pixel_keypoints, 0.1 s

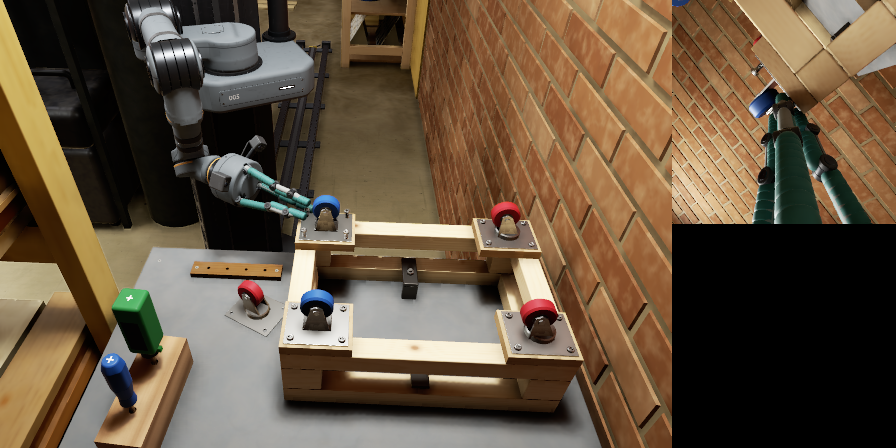R -62 -31 969, 84 36 -40, -1 76 65, 19. Base. Camera 775, 1 -76 -65

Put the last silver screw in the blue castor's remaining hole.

R419444498467461496467487501 B500500500
